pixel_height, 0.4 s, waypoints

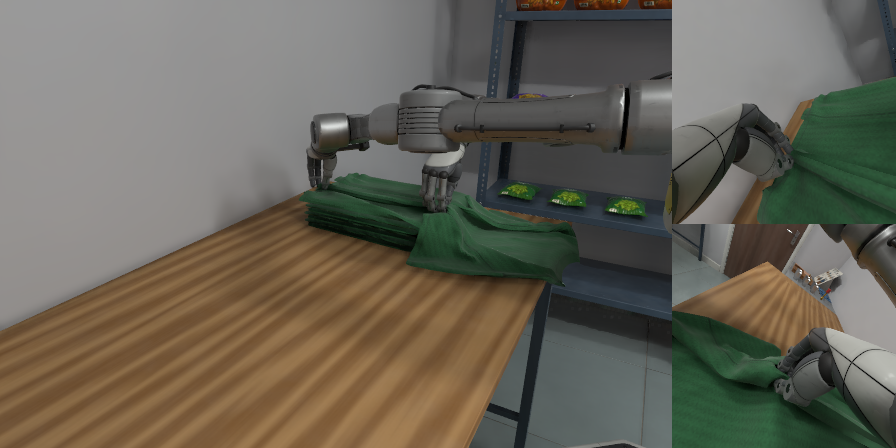R 240 386 1103, -3 100 -3, -63 -4 -77, 0, tips 18 45 132, 25 61 135, 6 61 135, -11 56 132. L -33 387 1297, -5 97 26, 21 26 -94, 0, tips 18 -46 133, 25 -62 135, 6 -62 135, -11 -57 131. Base. Camera 475, 0 36 93, 100 0 0

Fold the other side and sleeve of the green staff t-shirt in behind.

R442205089t501512495i498490496m500496498r500500500 L325182089500500500501t501487495i498510496m500506497r500500500 B500500500
